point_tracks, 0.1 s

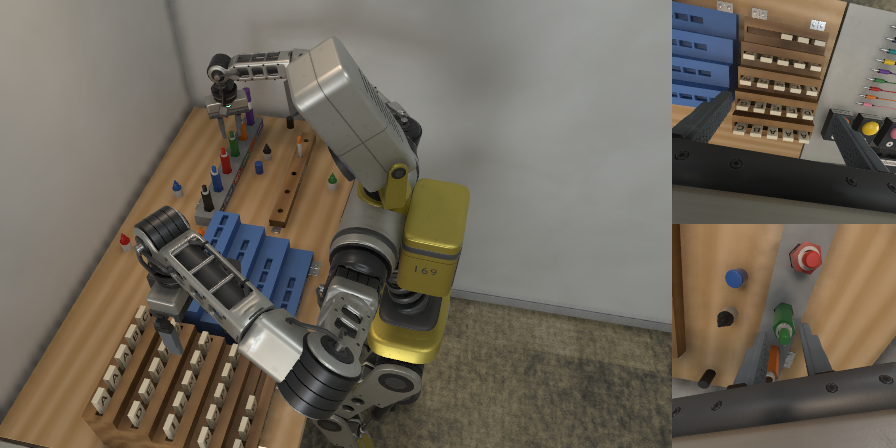R -301 -266 1637, 0 67 74, -95 23 -21, 34. L -238 152 936, 0 67 74, -26 72 -65, 110. Base. Camera 1159, 0 -67 -74
0: (224.6, 96.1, 1.548)
1: (239.7, 129.1, 1.643)
2: (221.3, 132.8, 1.632)
10: (175.5, 271.3, 0.847)
11: (173.2, 349.4, 0.894)
12: (206.6, 284.3, 0.978)
base: (0.000, 0.000, 0.000)

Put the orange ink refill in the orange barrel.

0: (227.2, 90.8, 1.534)
1: (242.3, 124.4, 1.629)
2: (223.6, 127.4, 1.619)
10: (175.5, 271.3, 0.847)
11: (173.2, 349.4, 0.894)
12: (206.6, 284.4, 0.978)
